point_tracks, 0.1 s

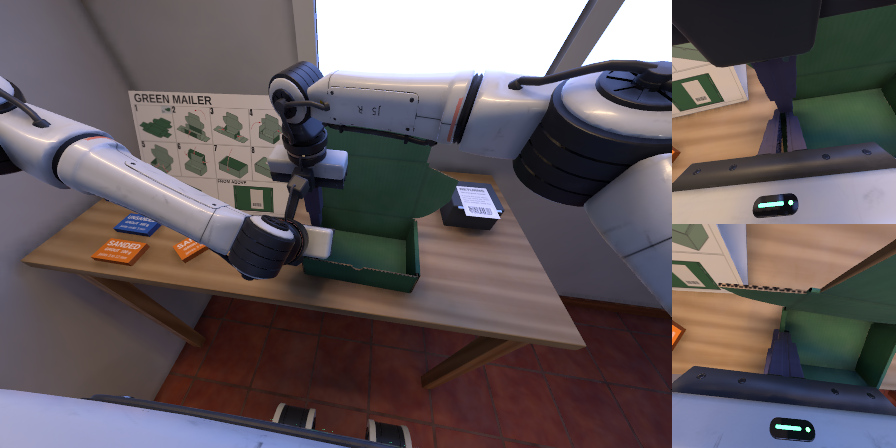R -44 -12 500, 2 62 78, 98 14 -14, 0. L -50 18 524, 14 -4 99, 98 15 -14, 9. Base. Head 8 47. Camera 1246, 0 -68 -73
0: (309.5, 175.3, 0.406)
1: (311.1, 217.2, 0.501)
2: (319.8, 218.4, 0.498)
10: (297.6, 235.5, 0.406)
11: (319.5, 231.8, 0.522)
12: (307.5, 229.9, 0.526)
base: (0.000, 0.000, 0.000)
head: (0.141, 0.820)

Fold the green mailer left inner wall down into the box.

0: (310.7, 182.6, 0.420)
1: (312.0, 221.7, 0.516)
2: (320.5, 223.0, 0.513)
10: (298.8, 241.6, 0.419)
11: (319.6, 237.2, 0.536)
12: (308.6, 235.4, 0.540)
base: (0.000, 0.000, 0.001)
